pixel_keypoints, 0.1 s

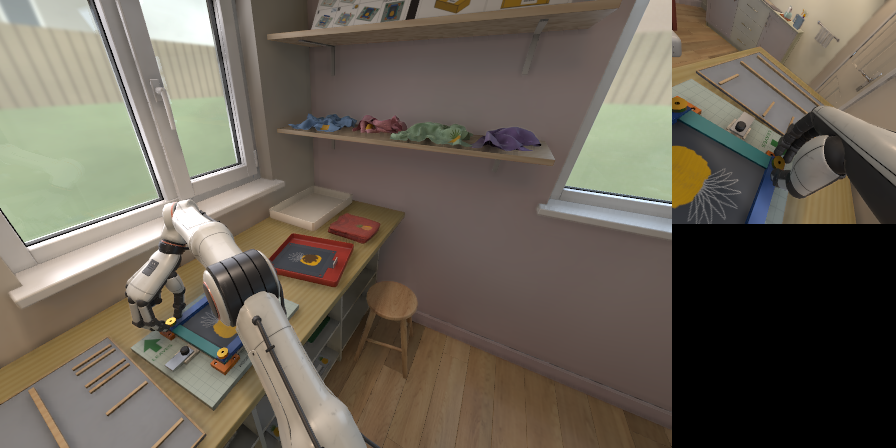R -468 266 726, 0 87 49, -50 42 -76, 20, tips 21 45 177, 34 87 178, 9 86 178, -14 57 94, -31 56 85. Base. Camera 1452, 0 -87 -49

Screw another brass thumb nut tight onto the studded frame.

R319592501338635492330644509t500502500i500497500m500498499r500501500l500500500 B500500500
